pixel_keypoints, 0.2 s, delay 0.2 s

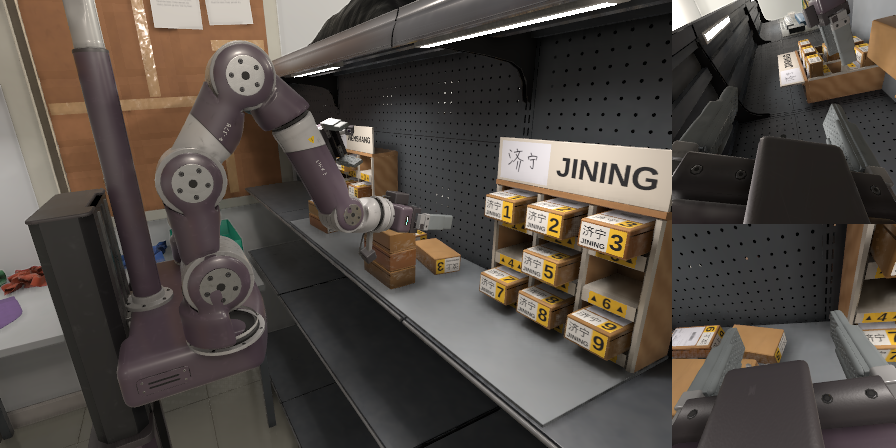R 192 -15 807, 82 2 57, 55 23 -80, 91. L 33 -196 954, 51 29 -81, 36 79 50, 91. Base. Camera 423, -6 -95 -31

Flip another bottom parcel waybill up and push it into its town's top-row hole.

R552480512570473516611489526 L489373500
